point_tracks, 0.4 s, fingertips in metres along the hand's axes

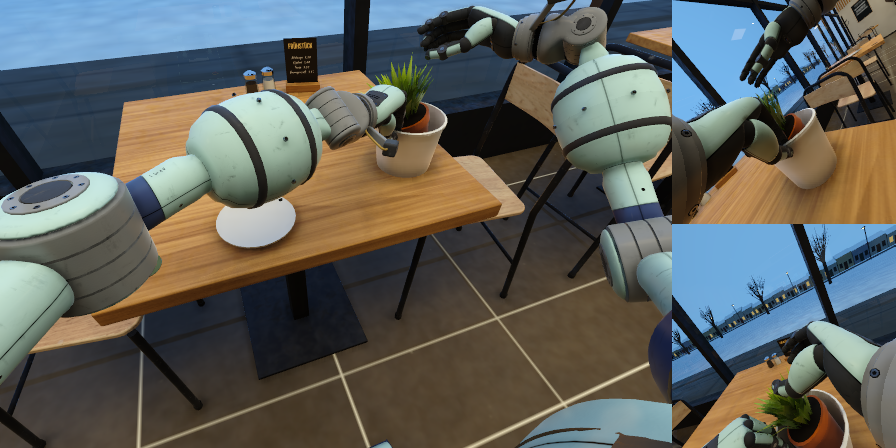R 164 -308 600, -91 26 32, -4 -83 55, 45, tips 15 25 124, 21 92 125, 4 77 125, -13 84 121. L 111 -173 654, 29 28 92, -46 88 -13, 0, tips 16 -39 124, 16 -54 126, 6 -45 63, -11 -43 55. Camera 442, 0 -71 -70
0: (503.8, 13.5, 0.562)
1: (433.4, 55.3, 0.583)
2: (426.2, 34.7, 0.618)
3 thumb: (0.015, 0.025, 0.124)
4 index: (0.021, 0.092, 0.125)
5 middle: (0.004, 0.077, 0.125)
6 ring: (-0.013, 0.084, 0.121)
10: (383.8, 91.1, 0.544)
11: (391.6, 135.7, 0.653)
12: (396.2, 126.7, 0.656)
13 thumb: (0.016, -0.039, 0.124)
14 index: (0.016, -0.054, 0.126)
15 middle: (0.006, -0.045, 0.063)
16 ring: (-0.011, -0.043, 0.055)

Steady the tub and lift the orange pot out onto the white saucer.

0: (503.8, 13.6, 0.562)
1: (432.8, 53.7, 0.585)
2: (426.7, 36.2, 0.616)
3 thumb: (0.015, 0.028, 0.125)
4 index: (0.021, 0.083, 0.125)
5 middle: (0.004, 0.069, 0.125)
6 ring: (-0.013, 0.075, 0.121)
10: (383.8, 90.9, 0.544)
11: (391.5, 135.6, 0.653)
12: (396.2, 126.4, 0.655)
13 thumb: (0.015, -0.047, 0.121)
14 index: (0.018, -0.046, 0.123)
15 middle: (0.006, -0.045, 0.062)
